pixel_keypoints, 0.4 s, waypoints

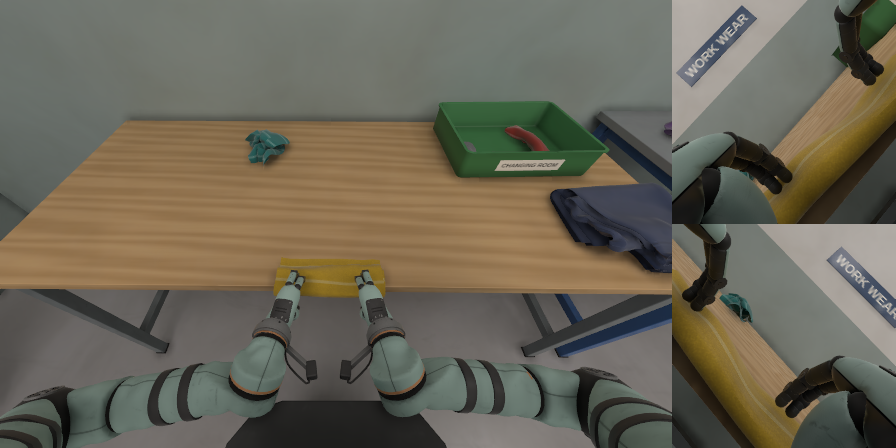R 57 154 557, -8 12 99, -12 -99 11, 48, tips 13 9 104, 18 69 105, 4 69 105. L -83 155 557, 7 12 99, -12 99 -11, 48, tips 13 -9 105, 18 -70 105, 3 -69 105. Base. Head 0 42. Camera 543, 0 -63 -77

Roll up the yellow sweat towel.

R536594536527608528523559529t500500500i500500500m500500500 L448595537461609528465559529t500500500i500500500m500500500 B500500500 E500500
